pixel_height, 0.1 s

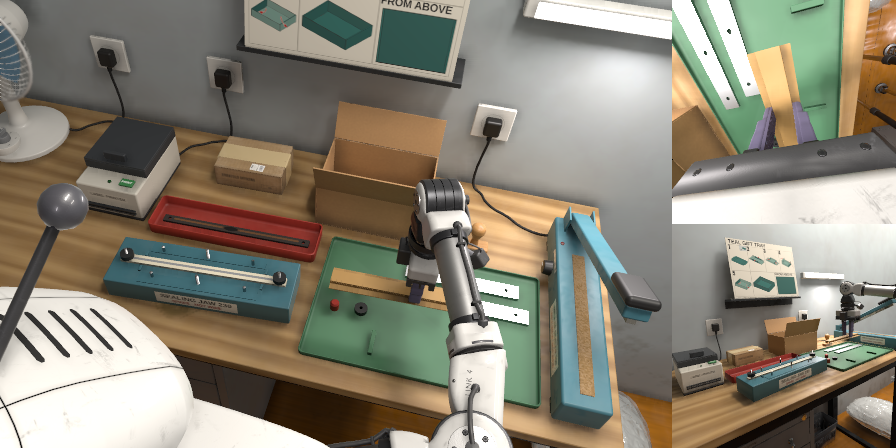R 184 827 602, 0 100 0, -20 0 -98, 25. Base. Camera 945, 4 74 67, 100 -5 0

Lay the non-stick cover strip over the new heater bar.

R384279125500499501494 B500500500
